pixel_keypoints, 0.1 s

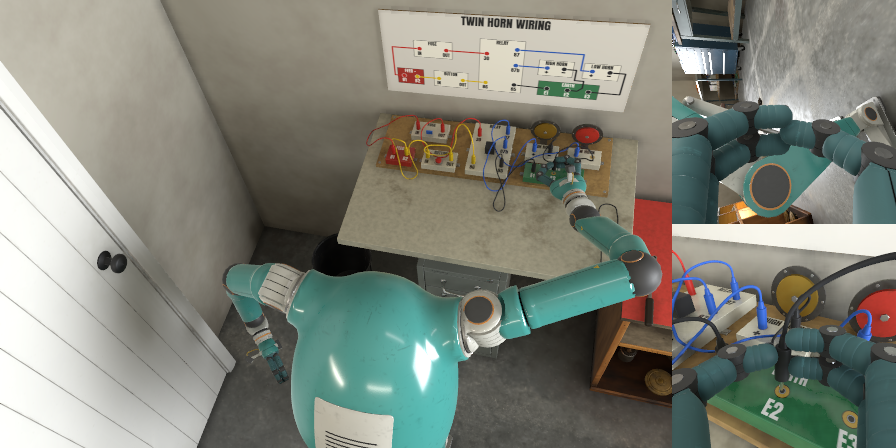R 607 -173 1724, -8 -69 72, 96 -24 -12, 5, tips 0 -13 130, 12 9 131, -12 10 131. L -166 510 1996, 46 86 -21, -6 27 96, 0, tips 0 6 129, 12 -3 130, -12 -3 130. Base. Camera 2340, -16 -56 -82

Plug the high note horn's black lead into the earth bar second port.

R730450503712409502718406503t500505497i500496497m500495498 Li500500500m500500500 B500500500
